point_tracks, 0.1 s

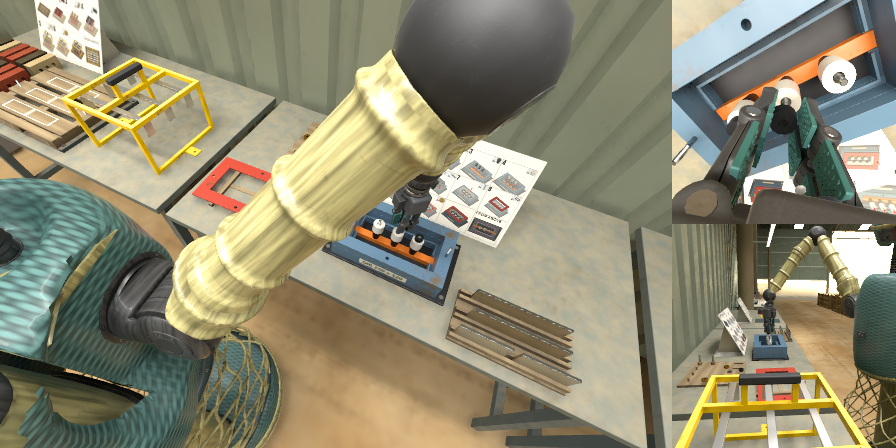R 191 -4 885, -5 57 82, -33 -78 53, 23. Base. Camera 863, 5 -57 -82
0: (412.3, 194.4, 0.787)
1: (405.1, 227.6, 0.874)
2: (398.5, 215.9, 0.897)
base: (0.000, 0.000, 0.000)

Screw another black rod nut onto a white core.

0: (411.6, 196.0, 0.791)
1: (402.7, 225.5, 0.884)
2: (399.6, 220.0, 0.895)
